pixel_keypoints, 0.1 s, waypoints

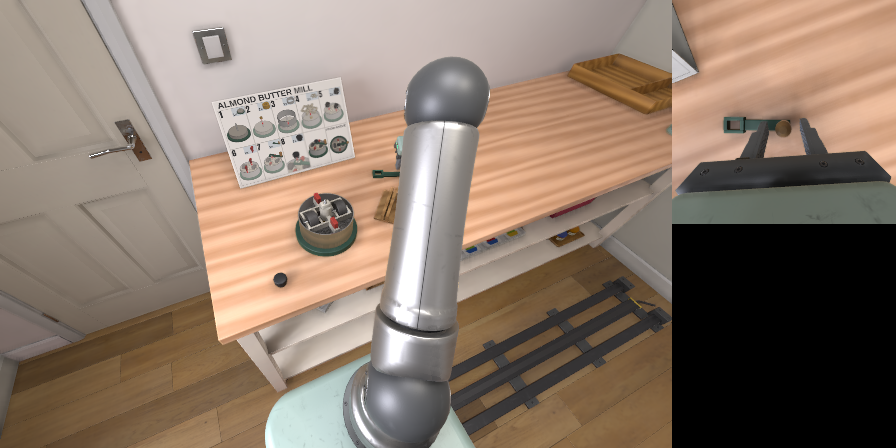R 219 -184 909, -4 32 95, 99 -9 7, 44. Camera 628, 0 -64 -77

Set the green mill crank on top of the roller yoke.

R580379511558414510578411510
